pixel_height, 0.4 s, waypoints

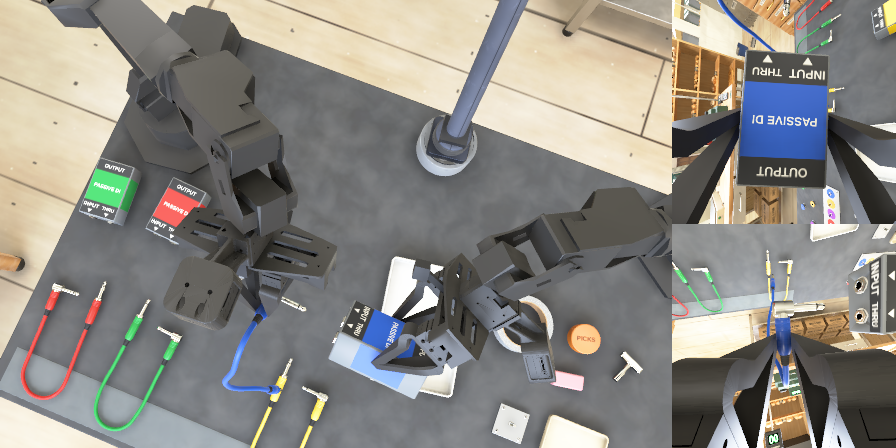R -76 569 15, -3 80 -60, 94 -19 -29, 12. L 61 591 -24, -69 56 -46, 28 79 55, 65. Camera 930, 0 98 18, 100 0 0

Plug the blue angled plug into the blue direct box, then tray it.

R263309362500500500490 L390343339500500500494
